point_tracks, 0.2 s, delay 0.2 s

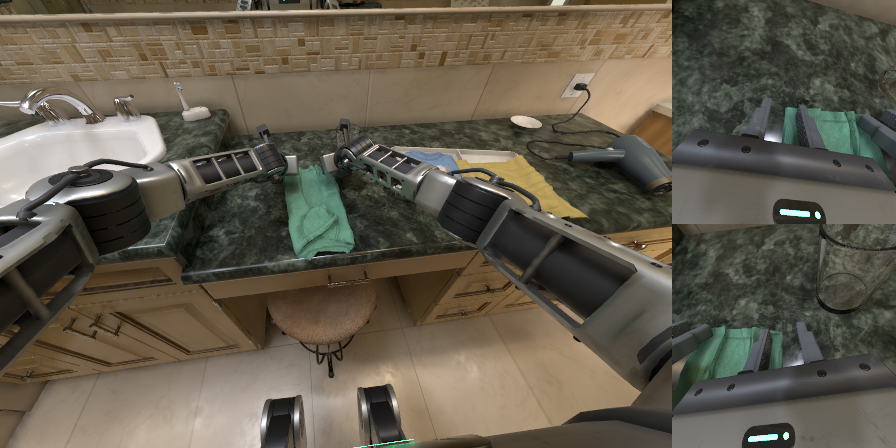R -18 -184 723, -34 -11 93, 90 -33 29, 36. L -160 -164 704, -6 -14 99, 100 -6 5, 35. Base. Head -6 48. Camera 433, 0 -67 -74
0: (343.5, 158.3, 0.611)
1: (321.1, 166.4, 0.715)
2: (337.2, 161.9, 0.731)
10: (274.4, 164.8, 0.586)
11: (291.4, 168.7, 0.706)
12: (273.1, 169.6, 0.703)
base: (0.000, 0.000, 0.000)
head: (-0.104, 0.836)

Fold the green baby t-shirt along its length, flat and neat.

0: (342.3, 159.6, 0.612)
1: (320.8, 167.2, 0.717)
2: (335.5, 163.1, 0.732)
10: (276.2, 165.8, 0.588)
11: (292.1, 169.6, 0.708)
12: (275.5, 170.4, 0.705)
